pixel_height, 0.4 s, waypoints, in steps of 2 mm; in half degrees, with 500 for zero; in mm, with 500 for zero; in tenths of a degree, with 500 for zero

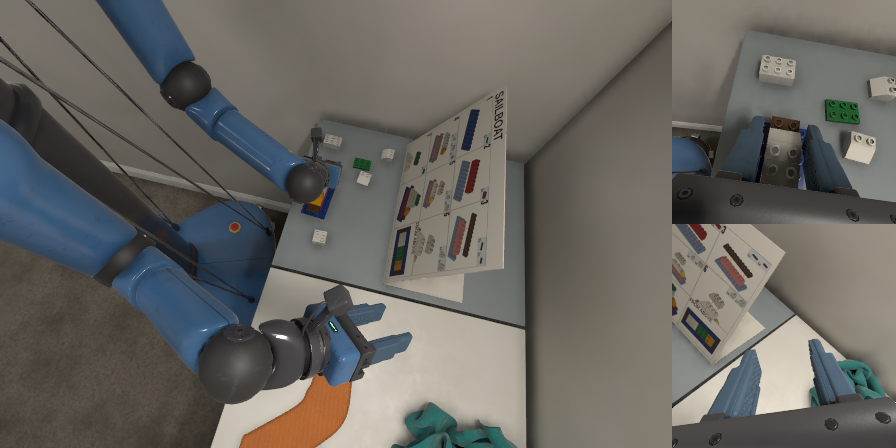R 100 485 50, 84 50 22, 48 -48 -74, 50. L 13 702 478, 22 70 68, 96 -2 -29, 41. Base. Camera 1512, 4 91 40, 100 -5 0

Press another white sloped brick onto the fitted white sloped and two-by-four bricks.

R387326514 L336156425500502500509 B500500500
